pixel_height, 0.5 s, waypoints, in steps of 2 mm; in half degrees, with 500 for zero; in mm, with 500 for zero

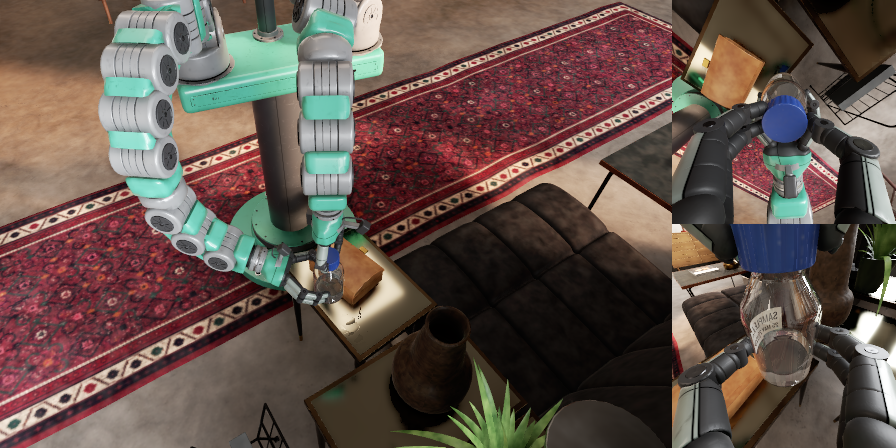R -24 885 596, 94 31 -16, -17 0 -99, 61, tips 0 -40 145, 12 38 147, -12 38 147. L -16 791 595, 0 100 0, -27 0 -96, 37, tips 0 29 145, 12 -25 146, -12 -26 146. Camera 1511, 0 75 66, 100 0 0

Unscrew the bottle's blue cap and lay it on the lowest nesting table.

R325280313500500500485t500529493i500476495m500475495 L328256360500563500506t500504500i500496500m500497500
